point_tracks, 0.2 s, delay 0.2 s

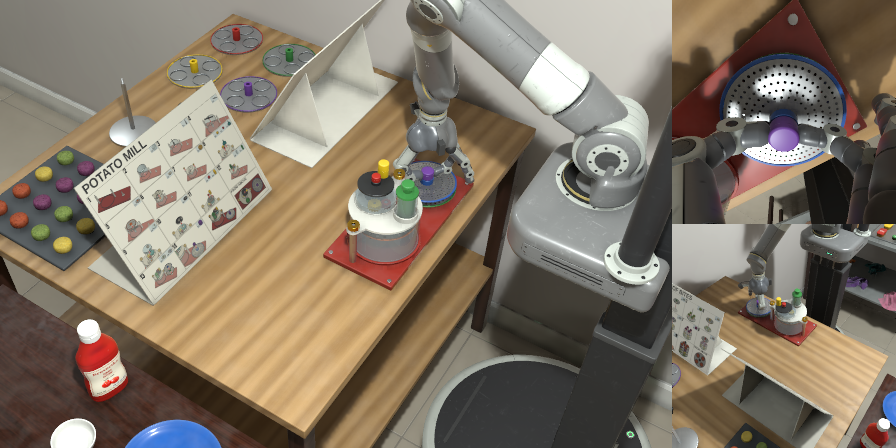R 215 -111 1945, 1 69 72, 95 -22 20, 22, tips 0 -24 155, 30 100 174, 0 21 157, -30 95 176. Camera 1373, 0 -69 -72
0: (429.9, 136.5, 1.859)
1: (417.9, 177.6, 1.941)
2: (434.7, 173.8, 1.949)
3: (0.000, -0.024, 0.155)
4: (0.030, 0.100, 0.174)
5: (0.000, 0.021, 0.157)
6: (-0.030, 0.095, 0.176)

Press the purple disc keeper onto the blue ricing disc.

0: (429.8, 138.4, 1.863)
1: (421.0, 178.8, 1.947)
2: (431.8, 176.3, 1.952)
3: (0.000, -0.014, 0.152)
4: (0.030, 0.096, 0.176)
5: (0.000, 0.004, 0.151)
6: (-0.030, 0.095, 0.177)
